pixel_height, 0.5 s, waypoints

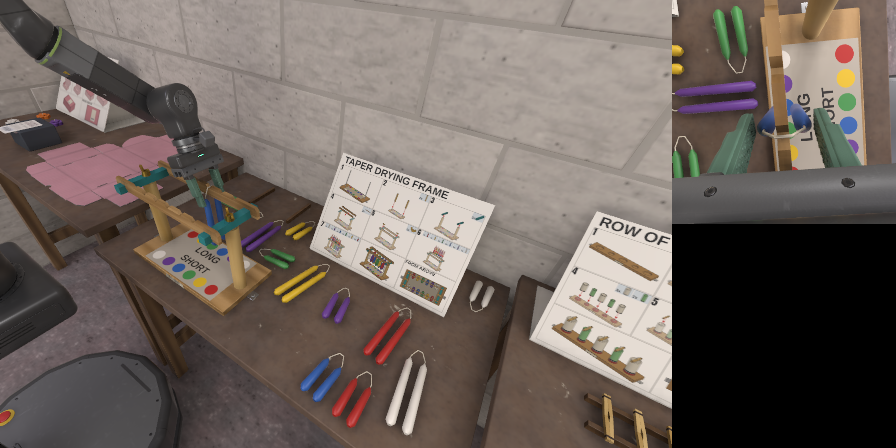R -277 448 660, 27 94 -19, -55 -1 -84, 50. Base. Camera 649, 5 61 79, 100 -8 0

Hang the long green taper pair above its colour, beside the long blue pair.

R210190219500500500506 B500501500
